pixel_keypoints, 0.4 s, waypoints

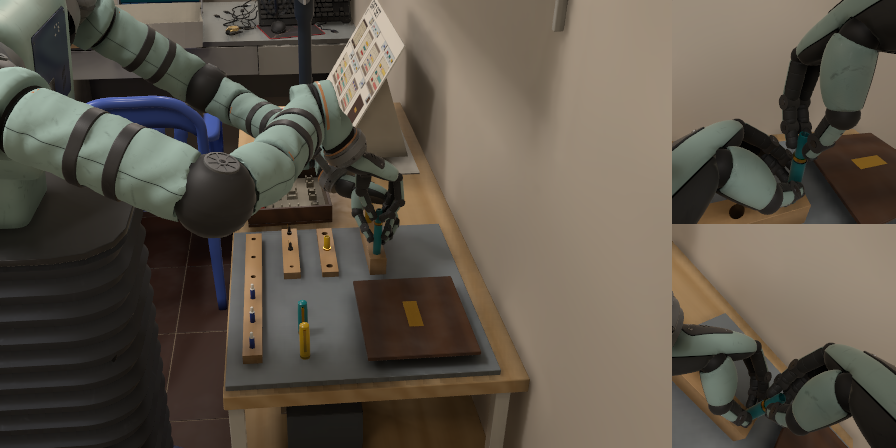R 64 -16 1170, -1 87 49, 99 -5 11, 1, tips 12 33 103, 20 48 105, 5 46 104. L 64 18 1195, 7 90 -43, -100 4 -8, 6, tips 12 -30 104, 20 -50 105, 5 -48 106. Base. Camera 661, 0 -88 -48

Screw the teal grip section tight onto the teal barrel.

R543374502536480506546485496t502507498i499496499m500498499 L533417500533516500546515500t502491497i499505498m500506498
